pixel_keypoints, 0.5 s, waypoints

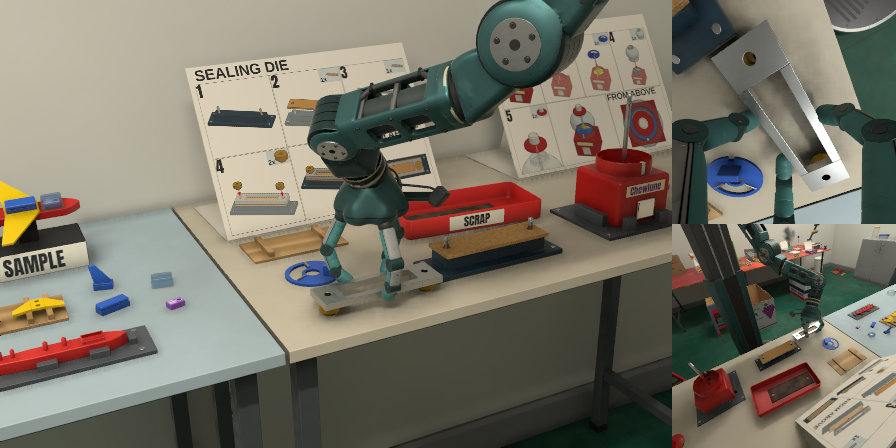R 51 75 1131, 4 93 37, -57 32 -76, 59, tips 0 -35 151, 38 22 152, -30 17 150. Base. Camera 517, -4 -93 -37

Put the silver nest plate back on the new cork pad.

R541418481553529480528554490t500508498i479488494m512493496 B500500500
